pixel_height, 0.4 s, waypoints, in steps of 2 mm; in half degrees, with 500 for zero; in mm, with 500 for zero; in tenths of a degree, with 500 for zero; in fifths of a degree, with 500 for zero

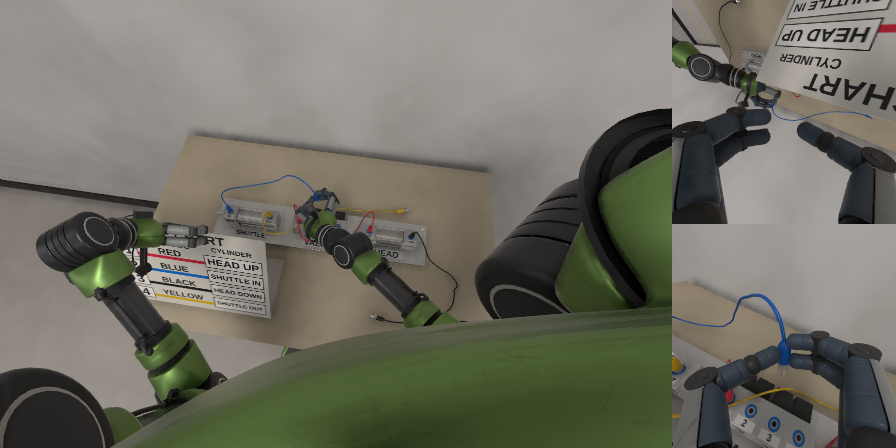R -58 789 431, -14 29 95, 91 -33 24, 5, tips 0 -11 128, 12 11 131, -12 11 131. L -297 642 259, 66 69 30, -74 53 41, 25, tips 0 22 130, 12 -21 130, -12 -21 130. Base. Head -19 67. Camera 1823, 0 92 40, 100 0 0

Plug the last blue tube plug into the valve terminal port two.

R312212487528513524495t500503499i500494497m500496498 L201231590500500500501t500500500i500500500m500500500 B500500500
